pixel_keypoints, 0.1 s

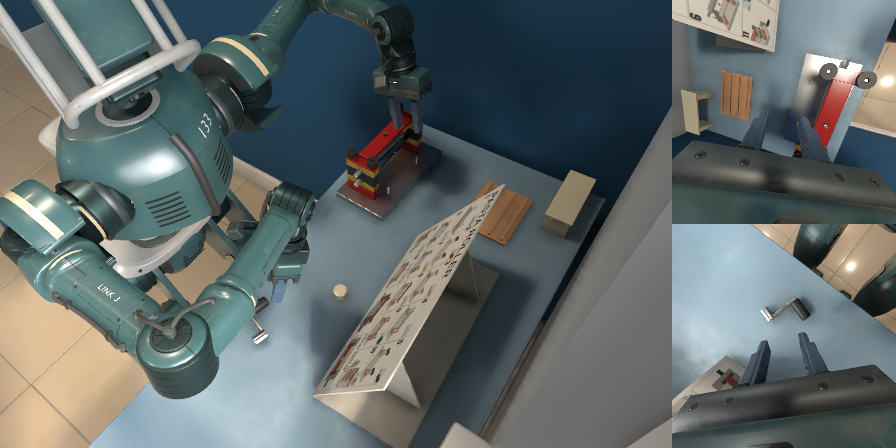R -115 117 966, -21 71 67, -23 -70 67, 40. L 151 -210 1078, 22 76 61, -74 -28 61, 40. Base. Camera 950, -7 -60 -80

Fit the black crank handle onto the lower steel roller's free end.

R447517544440602536428569529 L563270500558346502583353498 B500500500
